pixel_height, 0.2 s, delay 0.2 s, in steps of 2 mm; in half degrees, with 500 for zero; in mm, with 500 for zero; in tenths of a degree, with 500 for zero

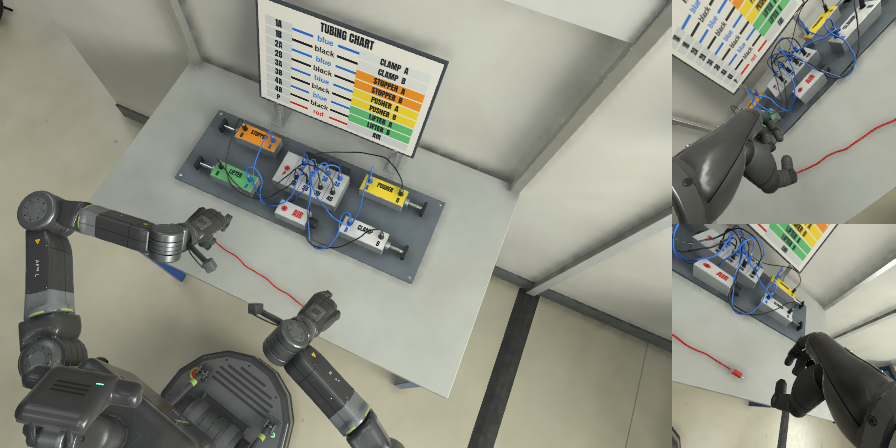R -40 1110 187, 3 100 -3, 59 0 81, 13, tips 17 27 107, 17 67 108, 6 44 74, -10 40 66, -21 38 60. L -309 1131 400, -7 100 5, -58 0 -82, 13, tips 18 -27 107, 17 -67 108, 6 -44 74, -10 -40 66, -22 -39 59. Base. Camera 2094, 0 93 36, 100 0 0

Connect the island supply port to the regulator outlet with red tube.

R309305462497504496499t500500500i500500500m500500500l500500500 L189211486500504500499t499500500i500500500m500500500r500500499l500500500 B500500500
